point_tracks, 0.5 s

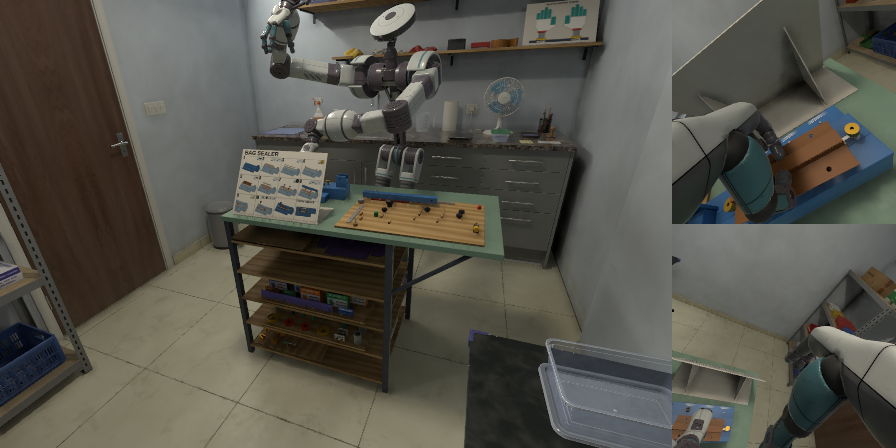R -248 -786 1526, 4 91 41, -62 34 -70, 119, tips 21 -14 152, 30 130 154, 6 130 155. L -153 -234 1708, 5 91 40, 32 -40 86, 7, tips 24 -37 133, 27 -74 136, 9 -56 79. Base. Camera 1395, -4 -91 -41
0: (277.0, 17.3, 1.477)
1: (291.0, 48.5, 1.575)
2: (268.1, 47.9, 1.478)
3: (0.021, -0.014, 0.152)
4: (0.030, 0.130, 0.154)
5: (0.006, 0.130, 0.155)
10: (302.5, 152.7, 1.660)
11: (305.7, 175.7, 1.720)
12: (303.6, 177.2, 1.696)
13: (0.024, -0.037, 0.133)
14: (0.027, -0.074, 0.136)
15: (0.009, -0.056, 0.079)
base: (0.000, 0.000, 0.000)

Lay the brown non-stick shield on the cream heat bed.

0: (277.2, 17.1, 1.477)
1: (291.1, 48.4, 1.575)
2: (268.3, 47.7, 1.478)
10: (303.0, 154.4, 1.663)
11: (305.8, 177.5, 1.720)
12: (304.2, 178.6, 1.703)
13: (0.025, -0.047, 0.130)
14: (0.029, -0.064, 0.131)
